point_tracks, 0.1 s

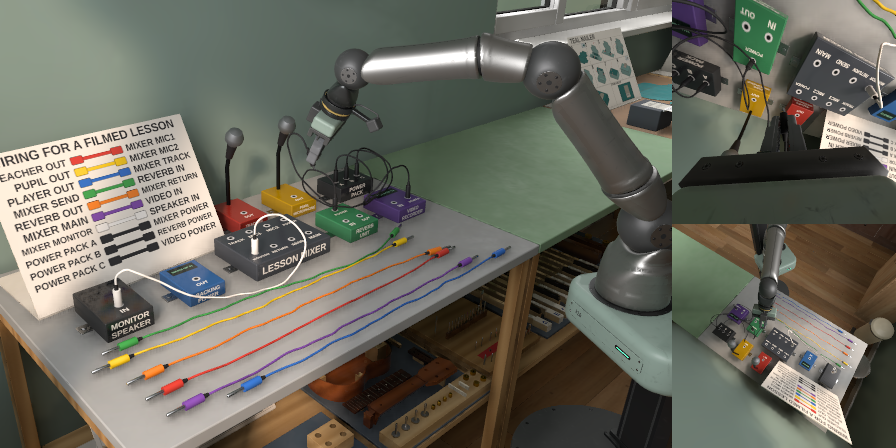R -47 -146 1431, -37 68 63, -35 53 -77, 11. Base. Camera 687, 3 -90 -43
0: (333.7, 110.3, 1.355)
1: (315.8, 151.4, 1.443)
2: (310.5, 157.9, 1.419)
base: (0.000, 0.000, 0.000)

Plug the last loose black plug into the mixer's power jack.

0: (319.5, 125.7, 1.367)
1: (296.3, 163.4, 1.450)
2: (291.8, 167.1, 1.434)
